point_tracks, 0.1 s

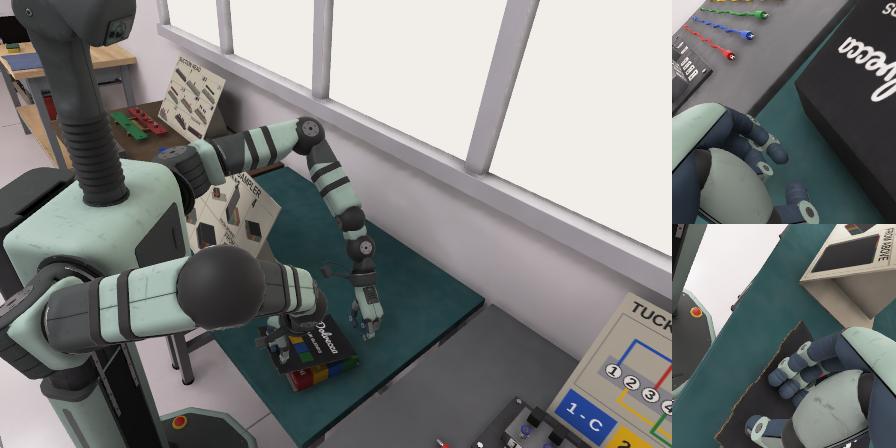R -116 263 878, -6 91 42, -47 -40 79, 27, tips 13 20 104, 17 59 105, 3 59 105, -10 60 102. L 54 258 1025, -23 84 48, -50 -53 69, 9, tips 14 -24 90, 14 -55 92, 5 -37 62, -8 -34 56. Base. Camera 1689, 6 -81 -59
0: (278.5, 303.1, 0.828)
1: (282.5, 359.2, 0.859)
2: (274.1, 344.7, 0.896)
3: (0.013, 0.020, 0.104)
4: (0.017, 0.059, 0.105)
5: (0.003, 0.059, 0.105)
6: (-0.010, 0.060, 0.102)
10: (371.4, 292.5, 0.967)
11: (354.5, 326.9, 1.035)
12: (361.0, 335.4, 1.015)
13: (0.014, -0.024, 0.090)
14: (0.014, -0.055, 0.092)
15: (0.005, -0.037, 0.062)
16: (-0.008, -0.034, 0.056)
base: (0.000, 0.000, 0.000)

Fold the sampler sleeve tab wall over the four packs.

0: (278.4, 303.1, 0.828)
1: (282.5, 359.3, 0.859)
2: (274.1, 344.7, 0.897)
4: (0.017, 0.060, 0.105)
6: (-0.010, 0.061, 0.102)
10: (369.6, 289.2, 0.958)
11: (352.7, 324.0, 1.026)
12: (359.3, 332.7, 1.006)
13: (0.015, -0.023, 0.091)
15: (0.005, -0.037, 0.063)
16: (-0.009, -0.034, 0.056)
